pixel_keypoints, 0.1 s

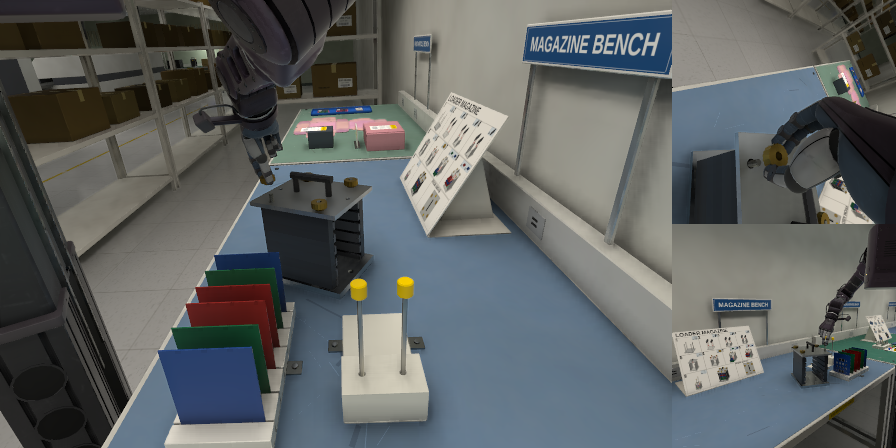R -121 -85 664, 24 85 47, -35 -38 86, 19, tips 13 23 104, 20 54 105, 6 54 105, -8 36 47, -18 35 42. Base. Camera 415, -6 -90 -43

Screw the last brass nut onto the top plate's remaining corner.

R409335507434439515431433496t502520494i498489497m499490496r500499501l500500500
